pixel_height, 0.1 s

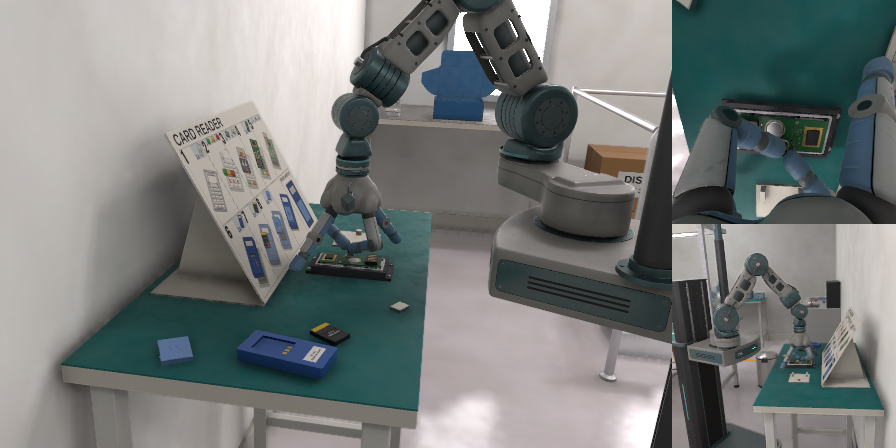R 37 408 1030, 0 100 0, -64 0 77, 4, tips 0 -11 128, 121 0 141, 0 12 128, -121 0 141. Base. Camera 429, 1 32 95, 100 -3 0

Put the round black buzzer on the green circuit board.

R348258017500501499498t500501499i500500500m500499499r499500500 B500500500
